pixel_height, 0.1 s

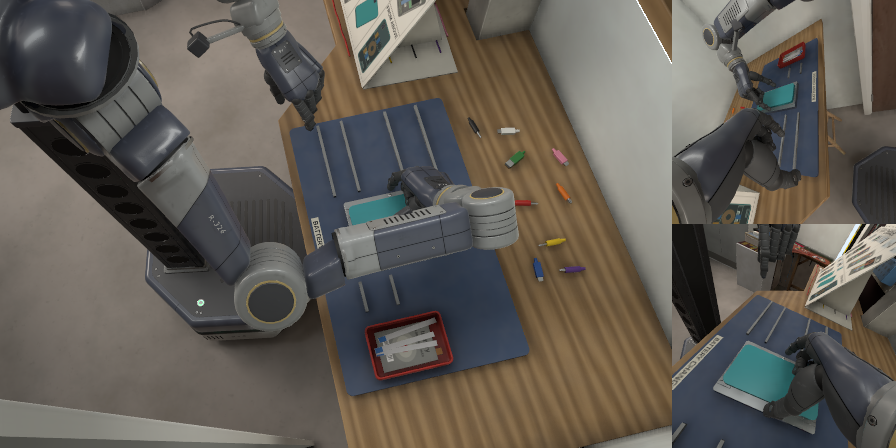R 76 874 372, -30 95 -7, -22 0 97, 59, tips 15 -4 124, 15 97 125, 6 43 74, -10 40 63, -22 39 59. L -101 807 530, 0 100 0, -68 0 73, 39, tips 15 -10 124, 15 -84 125, 6 -44 74, -10 -40 66, -22 -39 59. Base. Camera 920, -3 93 37, 100 4 0

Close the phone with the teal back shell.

R399209053500500500496t500503500i500497501m500500499r500500501l500500500 L293111113500500500501t500500500i500500501m500500500r500500499l500500500 B500500500
